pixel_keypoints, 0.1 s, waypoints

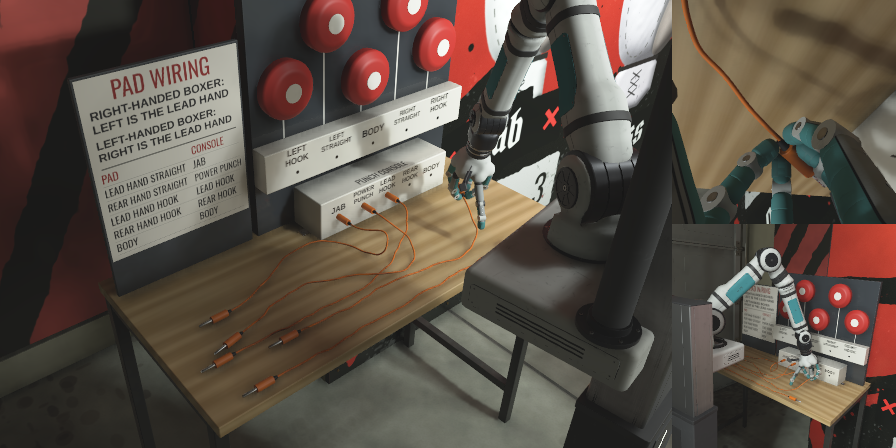R 323 -78 1664, -8 63 77, -22 -77 60, 88, tips 0 -119 127, 12 -4 147, 13 13 147, -13 14 147, -12 -4 147. Base. Camera 942, 1 -83 -56

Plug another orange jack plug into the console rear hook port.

R617401510616472509594438501t500500500i501500500m486499495r514499495l500500500 B500500500
